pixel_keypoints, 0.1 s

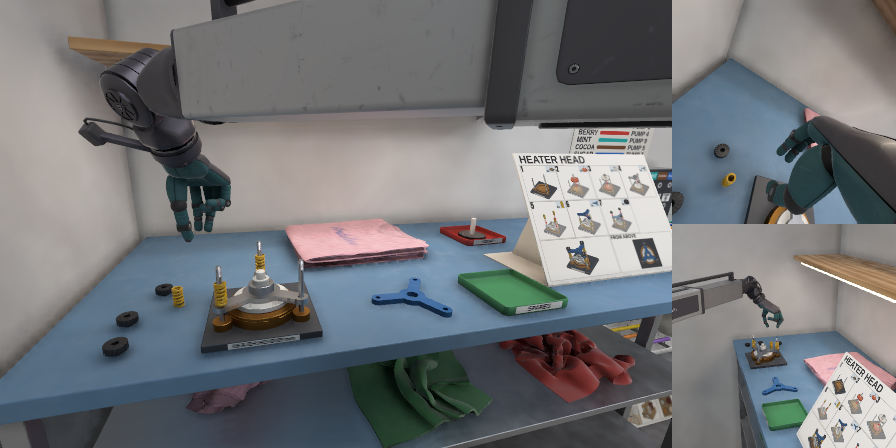R -233 7 524, -3 96 26, 5 -26 96, 35, tips 15 22 122, 24 73 123, 6 72 123, -8 32 78, -18 32 70. Base. Camera 291, 2 -96 -26

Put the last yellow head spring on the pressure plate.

R333425501329542498353524505t500500500i500500500m500500500r500500500l501500501 B500500500
